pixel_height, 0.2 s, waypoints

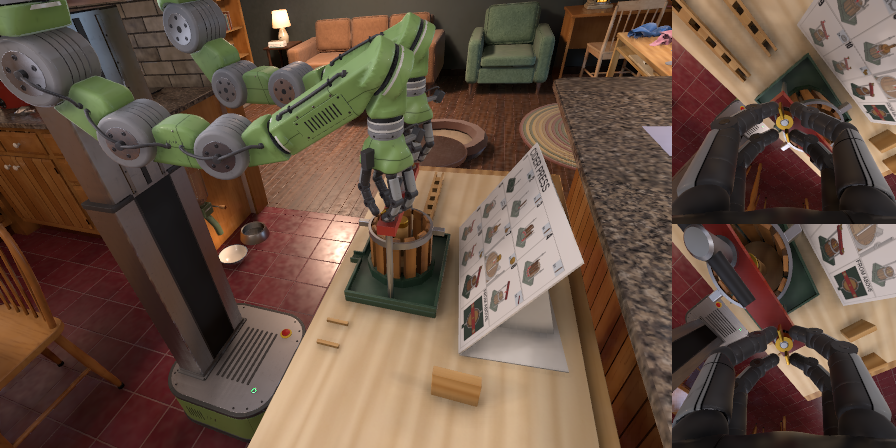R 56 392 590, -1 100 0, 62 0 -78, 11, tips 18 -14 146, 18 14 146, -18 14 147, -18 -14 146. L 135 392 799, 0 100 0, 48 0 -88, 11, tips 19 14 147, 18 -13 147, -18 -14 147, -18 15 147. Base. Camera 668, -6 58 81, 99 11 0

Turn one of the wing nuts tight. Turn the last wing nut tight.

R386207276t501500499i500500500m500498499r500500500 L410155276500500500498i500502499m500500500r500498499 B500500500
